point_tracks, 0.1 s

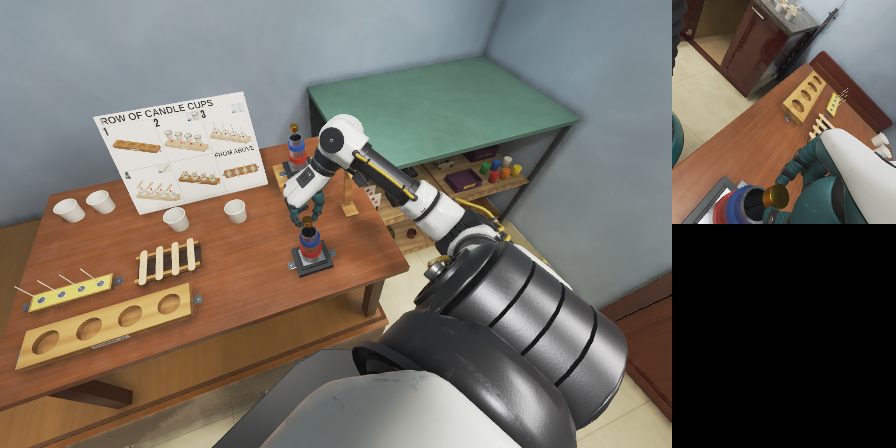R -71 -11 693, -2 61 79, -87 38 -31, 12, tips 16 27 125, 17 63 126, 7 45 62, -10 43 56, -22 42 51. Base. Head -45 52. Camera 721, 0 -62 -79
0: (301.5, 182.6, 0.598)
1: (311.3, 216.1, 0.698)
2: (299.2, 221.1, 0.689)
3: (0.016, 0.027, 0.125)
4: (0.017, 0.063, 0.126)
5: (0.007, 0.045, 0.062)
6: (-0.010, 0.043, 0.056)
7: (-0.022, 0.042, 0.051)
base: (0.000, 0.000, 0.000)
head: (-0.780, 0.904)

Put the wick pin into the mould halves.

0: (301.4, 182.9, 0.599)
1: (312.3, 215.9, 0.700)
2: (298.0, 221.8, 0.689)
3: (0.016, 0.022, 0.125)
4: (0.017, 0.070, 0.126)
5: (0.007, 0.045, 0.064)
6: (-0.011, 0.042, 0.056)
